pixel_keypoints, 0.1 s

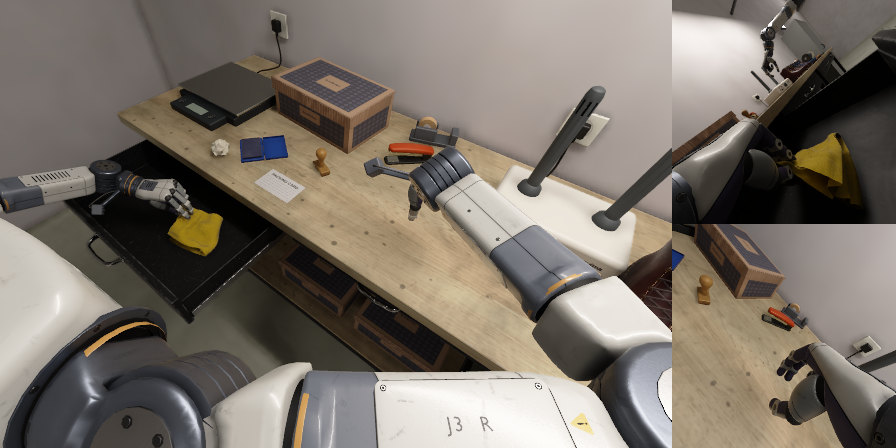R 166 -38 658, -1 57 82, 31 -78 54, 34, tips 15 22 125, 24 71 125, 6 71 125, -10 40 66, -21 39 60. L -433 -30 903, 54 55 64, -83 21 51, 0, tips 14 -35 125, 24 -47 125, 7 -49 126, -10 -43 56, -22 -42 51. Base. Camera 1510, 3 -64 -77

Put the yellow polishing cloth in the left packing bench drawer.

R591411501575484503579459498t501500500i500500500m500500500r500500499l500500500 L315443525349482520353480520t502486496i498505498m499507497r500500500l501501500 B500500500
